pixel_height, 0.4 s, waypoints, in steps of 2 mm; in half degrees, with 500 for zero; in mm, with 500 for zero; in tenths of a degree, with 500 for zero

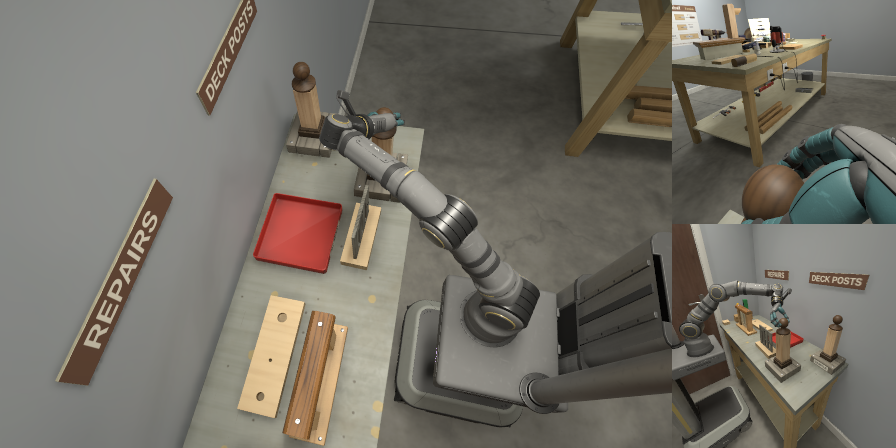R 63 803 710, 5 67 74, 100 0 -7, 45, tips 18 12 105, 19 69 105, 3 69 105. Base. Camera 1879, -7 89 45, 100 8 0

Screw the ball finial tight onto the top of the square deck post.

R383121549500500500535t495481499i499516500m500518501 B500500500
